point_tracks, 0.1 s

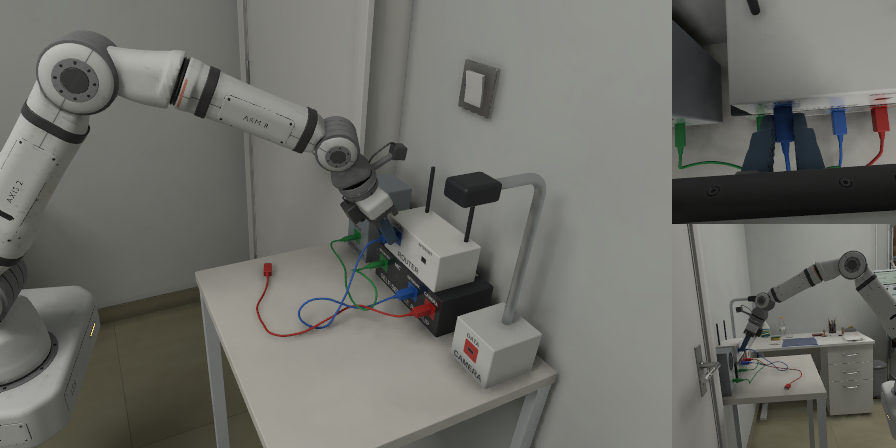R 96 19 943, 43 66 62, 43 45 -78, 16. Camera 605, 4 -87 -48
0: (360.6, 188.4, 0.869)
1: (381.5, 228.7, 0.957)
2: (391.3, 237.7, 0.929)

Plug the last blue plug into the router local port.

0: (360.1, 188.0, 0.868)
1: (378.4, 226.1, 0.964)
2: (393.4, 239.8, 0.922)
